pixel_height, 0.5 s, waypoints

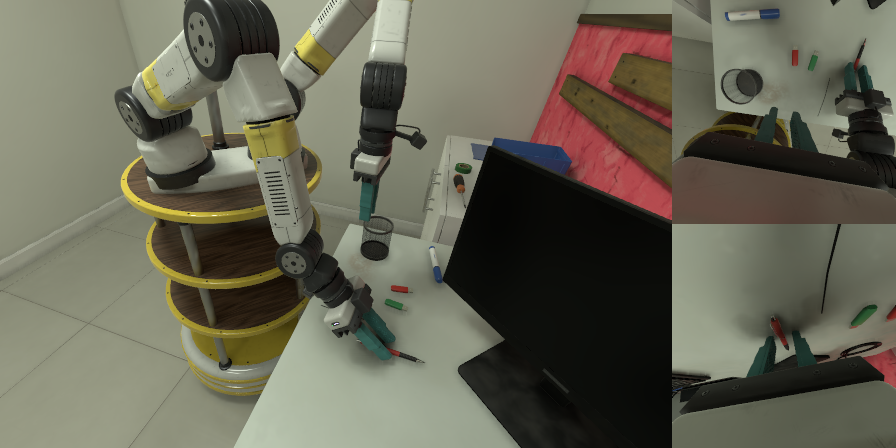R 126 554 368, 67 70 -25, 34 0 94, 30. L 88 372 582, 0 100 0, -38 0 -93, 24. Camera 571, 3 58 82, 100 -5 0

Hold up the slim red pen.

R384344016500500500470 L367210200
